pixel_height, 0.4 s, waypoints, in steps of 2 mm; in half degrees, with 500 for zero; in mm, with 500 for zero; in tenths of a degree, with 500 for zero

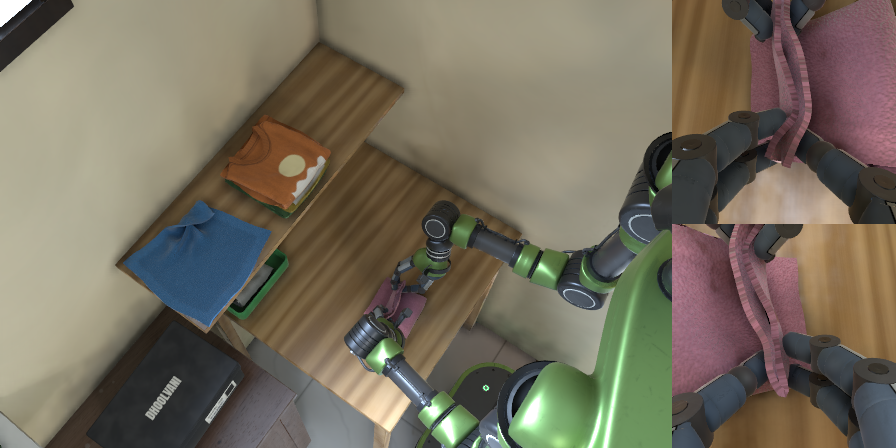R 97 1639 627, -63 75 -20, -72 -47 51, 2, tips 0 -13 147, 12 7 147, -12 6 148. L 55 1640 543, -2 75 66, 72 47 -51, 0, tips 0 10 147, 12 -6 147, -12 -7 147. Base. Camera 2493, -4 90 44, 100 4 0

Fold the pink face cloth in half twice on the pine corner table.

R399284427500500500498t500510497i500493497m500492496 L383316426500500500500t500483492i500513494m500512495 B500500500
